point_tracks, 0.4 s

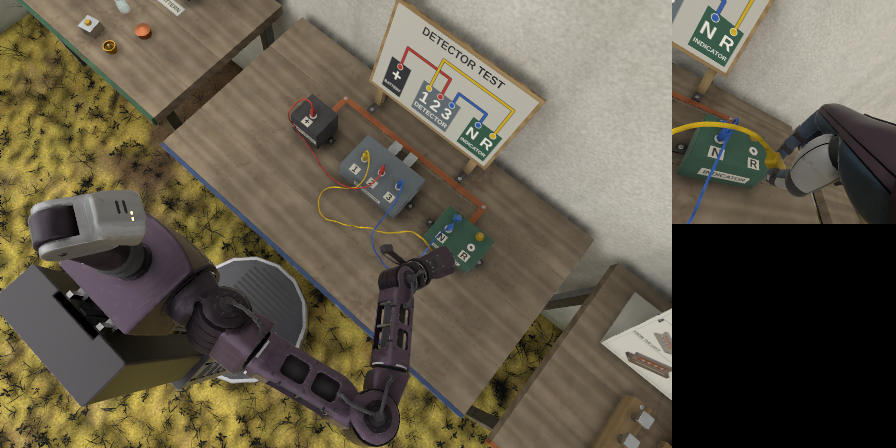R 247 82 1010, 24 10 97, 87 -47 -16, 4, tips 12 27 104, 14 49 105, 5 38 53, -8 36 47, -18 35 43. Base. Camera 1204, 1 -27 -96
0: (436.4, 255.3, 0.894)
1: (431.9, 258.8, 1.012)
2: (440.8, 254.3, 1.008)
3: (0.012, 0.027, 0.104)
4: (0.014, 0.049, 0.105)
5: (0.005, 0.038, 0.053)
6: (-0.008, 0.036, 0.047)
7: (-0.018, 0.035, 0.043)
base: (0.000, 0.000, 0.000)

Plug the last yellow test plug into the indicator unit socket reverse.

0: (462.8, 262.4, 0.893)
1: (452.1, 253.4, 1.013)
2: (460.4, 251.3, 1.009)
3: (0.014, 0.038, 0.101)
4: (0.015, 0.038, 0.102)
6: (-0.008, 0.035, 0.048)
7: (-0.018, 0.035, 0.042)
